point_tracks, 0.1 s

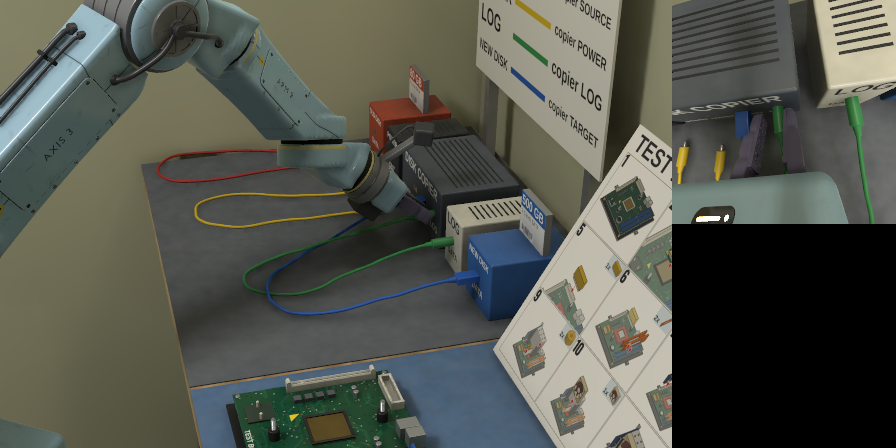R 113 -15 1440, 74 45 49, 29 45 -85, 20. Camera 723, -1 -88 -47
0: (354.1, 168.5, 1.381)
1: (415.5, 205.4, 1.457)
2: (426.4, 218.7, 1.423)

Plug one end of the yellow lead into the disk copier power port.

0: (352.5, 165.2, 1.377)
1: (414.1, 202.3, 1.454)
2: (425.0, 215.6, 1.420)
